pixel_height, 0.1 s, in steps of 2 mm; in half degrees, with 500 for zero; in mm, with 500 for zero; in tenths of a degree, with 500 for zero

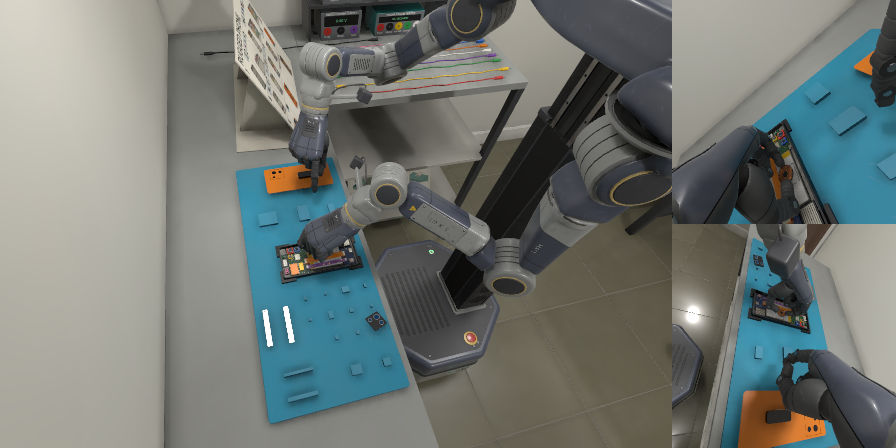R -12 644 620, 6 98 18, -26 19 -95, 0, tips 33 78 94, 28 110 121, 5 40 64, -10 37 59, -22 38 55. L 7 699 417, -1 100 0, 97 1 24, 9, tips 18 -29 107, 18 -63 108, 6 -43 69, -10 -41 61, -22 -40 56. Base. Camera 1518, 4 82 57, 100 -5 0

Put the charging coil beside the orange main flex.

R316165437500500500500t500500500i500500500m500499500r500500500l500500501 L321250409500500500496t500498499i500503498m500500501r500500501l500501500 B500500500
